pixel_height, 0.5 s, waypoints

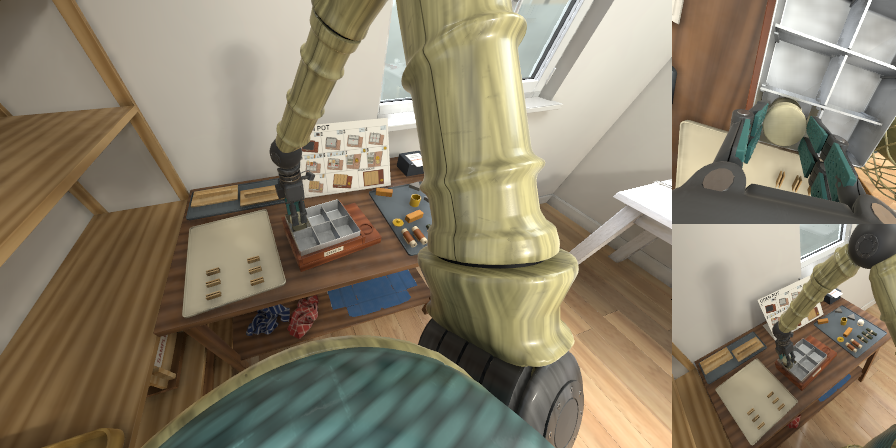R -137 534 568, 0 100 0, 41 0 -91, 52. Head -33 46. Camera 651, 0 72 70, 100 0 0

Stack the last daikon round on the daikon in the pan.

R296218093501500500498 E501500
